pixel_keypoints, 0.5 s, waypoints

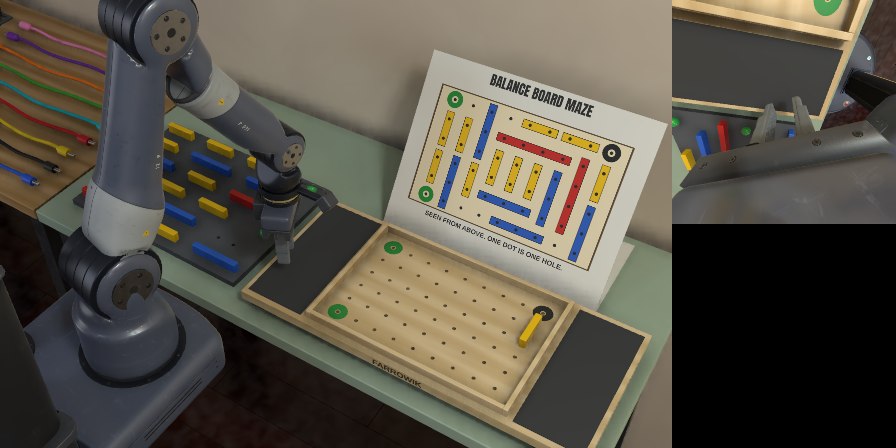R -86 44 1482, 2 74 67, -14 67 -73, 26. Base. Camera 1130, -2 -73 -68

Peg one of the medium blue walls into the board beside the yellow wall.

R371444536386510532371532537 B500500500
